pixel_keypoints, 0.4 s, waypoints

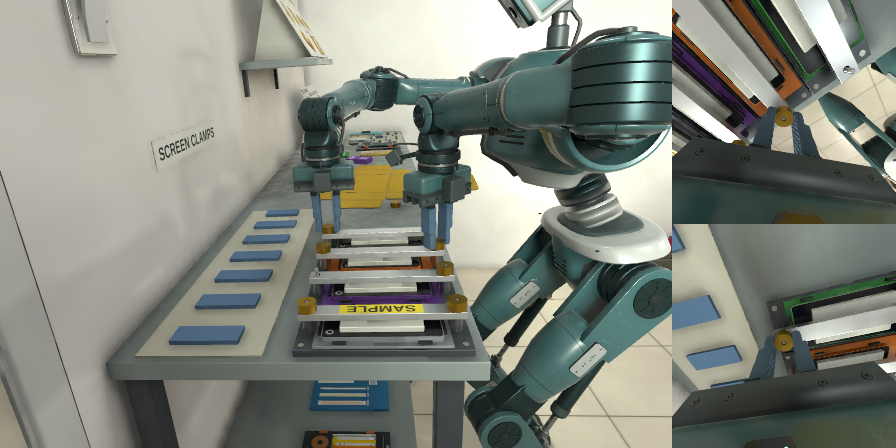R -15 1 862, 7 94 33, 99 -4 -10, 23. L 172 25 754, 7 94 34, 83 -24 50, 23. Base. Camera 343, -7 -94 -34

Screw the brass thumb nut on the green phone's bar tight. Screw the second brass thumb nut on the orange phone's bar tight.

R486409500482506475500493525 L600418500596512521603531477 B500500500
